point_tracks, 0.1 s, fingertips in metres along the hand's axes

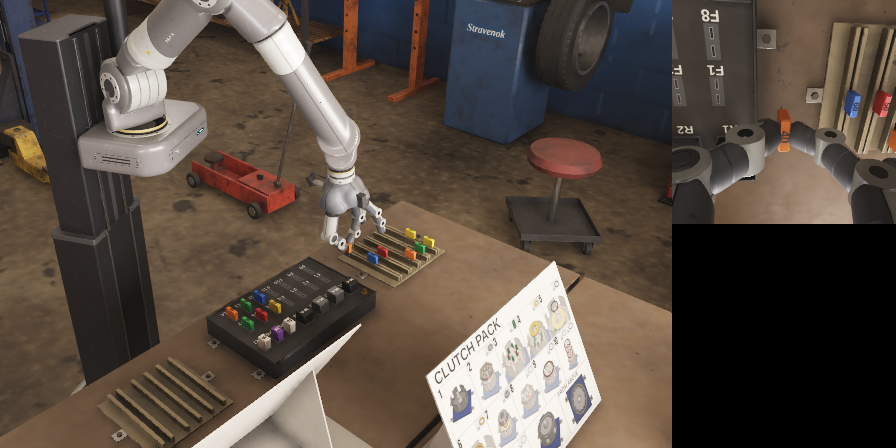R 22 40 1600, 6 81 58, 66 -47 58, 2, tips 0 -13 174, 30 96 175, 0 12 177, -30 95 176. Base. Camera 983, 2 -86 -52
0: (341.8, 197.2, 1.530)
1: (341.5, 242.2, 1.594)
2: (347.7, 237.6, 1.607)
3 thumb: (0.000, -0.013, 0.174)
4 index: (0.030, 0.096, 0.175)
5 middle: (0.000, 0.012, 0.177)
6 ring: (-0.030, 0.095, 0.176)
base: (0.000, 0.000, 0.000)

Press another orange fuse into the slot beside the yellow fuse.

0: (325.7, 205.6, 1.499)
1: (326.1, 250.9, 1.563)
2: (331.9, 246.6, 1.575)
3 thumb: (0.000, 0.010, 0.161)
4 index: (0.030, 0.095, 0.176)
5 middle: (0.000, -0.026, 0.153)
6 ring: (-0.030, 0.094, 0.176)
